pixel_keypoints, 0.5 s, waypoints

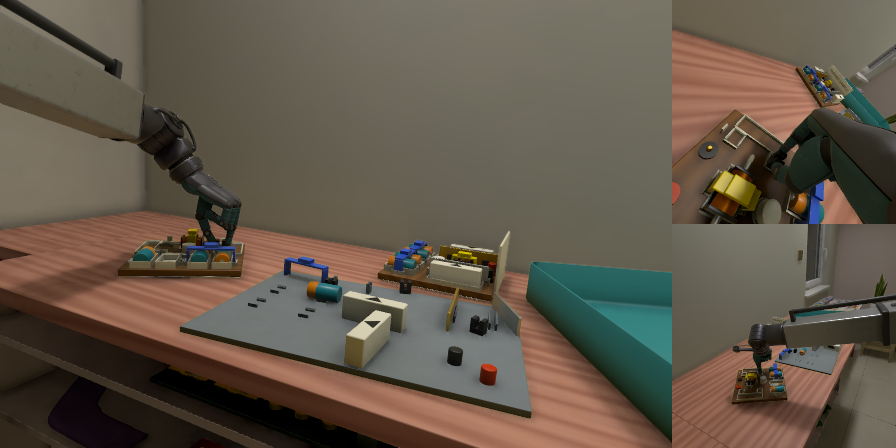R -229 31 841, -7 98 18, 99 4 16, 0, tips 15 35 122, 16 63 122, 7 33 70, -8 29 64, -17 31 57. Base. Camera 244, 6 -98 -18

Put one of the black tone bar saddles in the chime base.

R385441503t502509497i501491498m500500500r500500499l501500501 B500500500
